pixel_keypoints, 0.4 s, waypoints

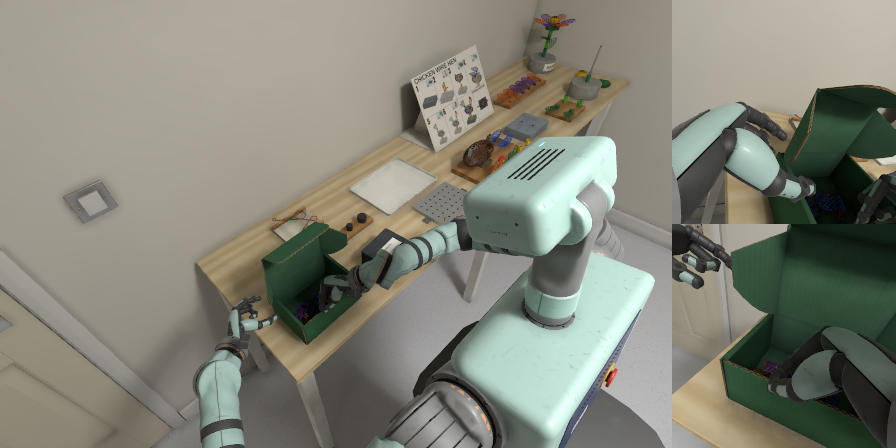R -31 208 931, -36 88 33, -69 -48 54, 0, tips 12 33 105, 15 41 105, 6 36 59. L -164 194 862, 70 -23 68, 69 50 -53, 36, tips 13 -6 105, 13 -72 105, 6 -37 62. Base. Camera 1698, -8 -70 -71

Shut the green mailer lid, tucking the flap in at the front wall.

R506551492492617490485607494t500488500i498515502m500500503 L377655495434634489419611497t500500500i499499500m500500500 B500500500
